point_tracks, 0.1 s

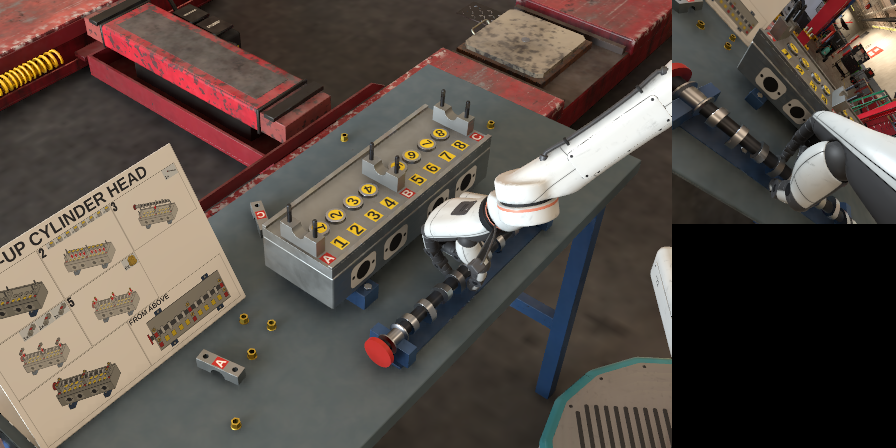R 213 87 1568, 19 65 74, -74 -40 54, 18, tips 21 39 176, 21 95 178, 9 62 105, -14 57 94, -30 55 85. Base. Camera 1178, 0 -73 -68
0: (451.8, 228.7, 1.480)
1: (467.6, 278.3, 1.558)
2: (449.6, 268.9, 1.578)
3: (0.021, 0.039, 0.176)
4: (0.021, 0.095, 0.178)
5: (0.009, 0.062, 0.105)
6: (-0.014, 0.057, 0.094)
7: (-0.030, 0.055, 0.085)
base: (0.000, 0.000, 0.000)

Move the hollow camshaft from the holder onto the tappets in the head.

0: (451.9, 228.5, 1.480)
1: (467.0, 278.0, 1.558)
2: (450.6, 269.5, 1.577)
3: (0.021, 0.042, 0.176)
4: (0.021, 0.091, 0.178)
7: (-0.030, 0.056, 0.086)
